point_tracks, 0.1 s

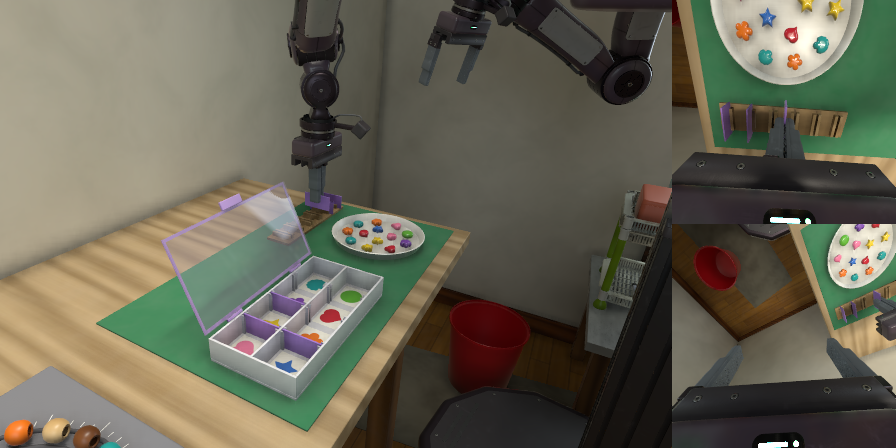R 224 -302 908, -21 79 58, -79 21 -58, 110. L -38 -57 878, -4 90 43, -49 35 -80, 1. Camera 1169, 3 -91 -42
0: (465.9, 14.9, 0.838)
1: (463.2, 76.0, 0.945)
2: (422.4, 77.4, 0.870)
10: (317.0, 134.9, 0.827)
11: (313.0, 196.1, 0.869)
12: (318.6, 192.9, 0.886)

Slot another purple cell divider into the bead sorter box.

0: (466.1, 14.6, 0.837)
1: (463.3, 75.8, 0.944)
2: (422.4, 77.2, 0.869)
10: (325.8, 139.0, 0.779)
11: (320.3, 203.1, 0.824)
12: (325.7, 199.7, 0.840)
